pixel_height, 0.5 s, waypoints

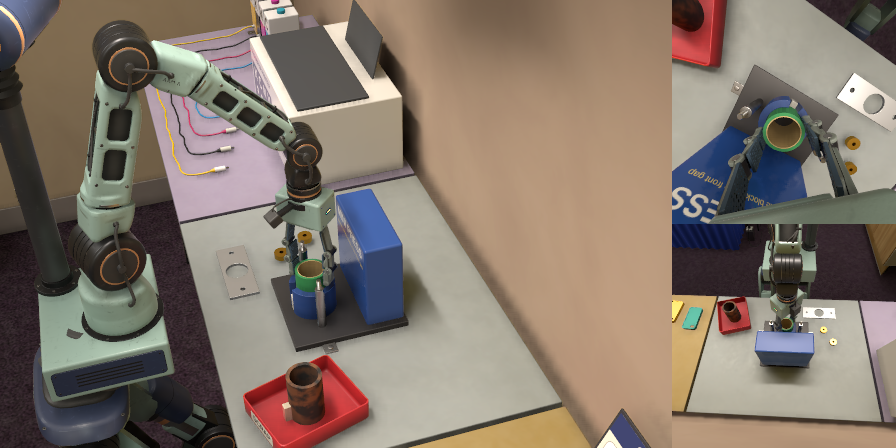R -111 1174 1422, 0 100 -1, -88 0 48, 63. Base. Camera 1279, -3 60 80, 100 5 0

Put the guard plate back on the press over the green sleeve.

R310263116500500500518 B500500500
